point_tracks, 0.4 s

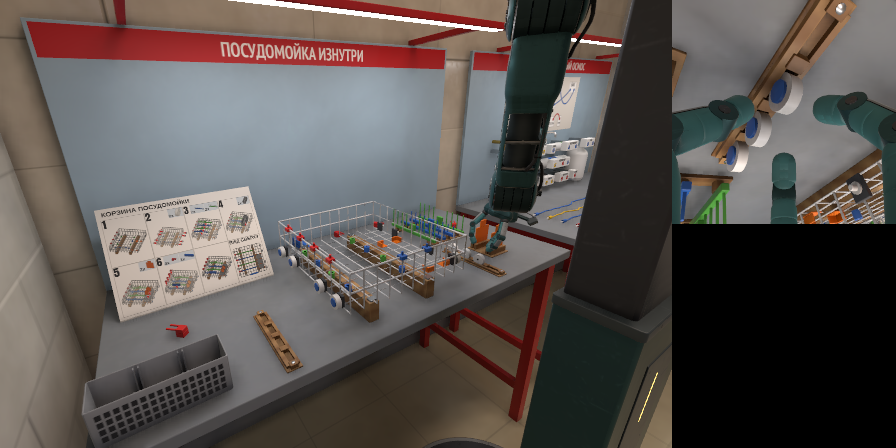R 476 63 1041, -33 91 26, -79 -12 -60, 47, tips 0 -32 152, 27 16 152, -27 16 153. Base. Camera 505, -4 -94 -34
0: (501.2, 208.4, 1.010)
1: (489.0, 243.6, 1.061)
2: (478.3, 242.0, 1.021)
3: (0.000, -0.032, 0.152)
4: (0.027, 0.016, 0.152)
5: (-0.027, 0.016, 0.153)
base: (0.000, 0.000, 0.000)

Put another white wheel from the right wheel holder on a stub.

0: (499.3, 220.0, 1.022)
1: (487.3, 254.2, 1.073)
2: (476.5, 252.9, 1.034)
3: (0.000, -0.031, 0.152)
4: (0.026, 0.015, 0.152)
5: (-0.027, 0.015, 0.152)
